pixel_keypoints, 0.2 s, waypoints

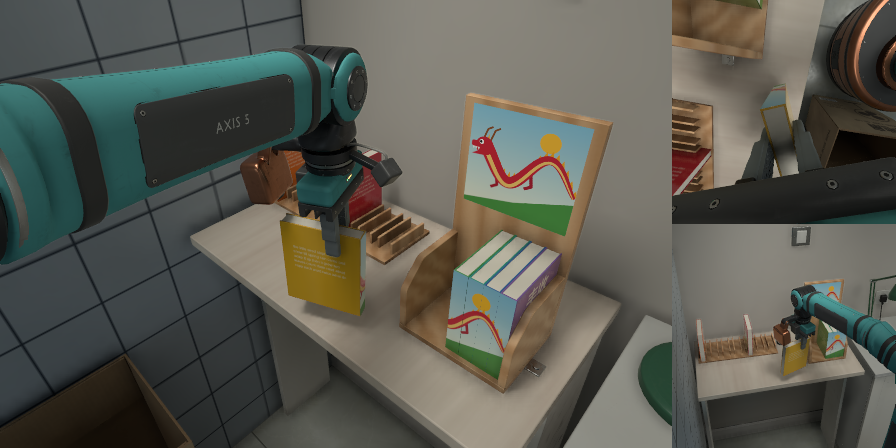R 2 24 643, 7 82 57, -39 55 -74, 22. Base. Camera 1350, -6 -83 -55

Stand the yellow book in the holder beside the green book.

R489444414501558404489567437 B500500500
